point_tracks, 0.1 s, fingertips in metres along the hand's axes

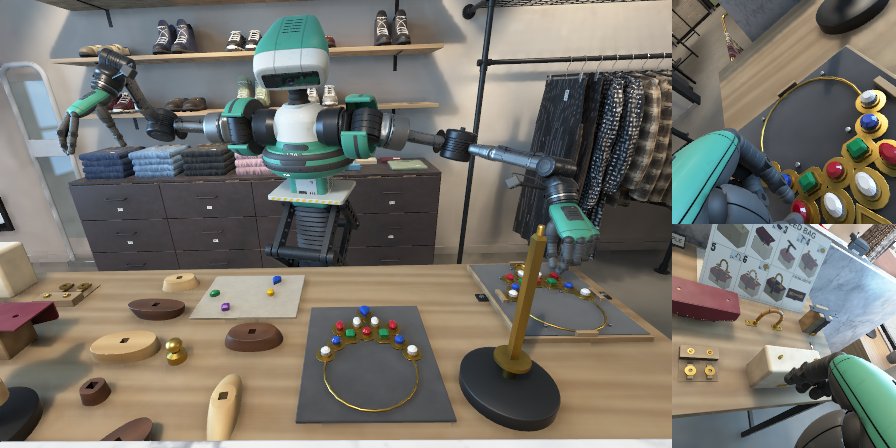R -610 -199 831, 3 92 38, -61 32 -72, 96, tips 15 -12 123, 21 106 124, 4 106 125, -13 107 122, -28 104 102. L 486 93 716, 2 93 37, 3 -37 93, 2, tips 15 -34 123, 16 -59 124, 6 -44 73, -10 -40 66, -21 -39 59. Base. Camera 421, -3 -92 -38
0: (80.7, 94.4, 0.785)
1: (120.9, 141.7, 0.873)
2: (68.9, 148.4, 0.789)
3 thumb: (0.015, -0.012, 0.123)
4 index: (0.021, 0.106, 0.124)
5 middle: (0.004, 0.106, 0.125)
6 ring: (-0.013, 0.107, 0.122)
7 little: (-0.028, 0.104, 0.102)
10: (569.5, 214.1, 0.672)
11: (553.0, 262.9, 0.726)
12: (559.0, 267.8, 0.706)
13 thumb: (0.015, -0.034, 0.123)
14 index: (0.016, -0.059, 0.124)
15 middle: (0.006, -0.044, 0.073)
16 ring: (-0.010, -0.040, 0.066)
17 little: (-0.021, -0.039, 0.059)
base: (0.000, 0.000, 0.000)

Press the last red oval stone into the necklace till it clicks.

10: (569.5, 214.3, 0.672)
11: (553.0, 263.2, 0.726)
12: (558.9, 267.9, 0.707)
13 thumb: (0.015, -0.035, 0.125)
14 index: (0.016, -0.058, 0.126)
15 middle: (0.006, -0.044, 0.075)
16 ring: (-0.011, -0.040, 0.066)
17 little: (-0.021, -0.039, 0.060)
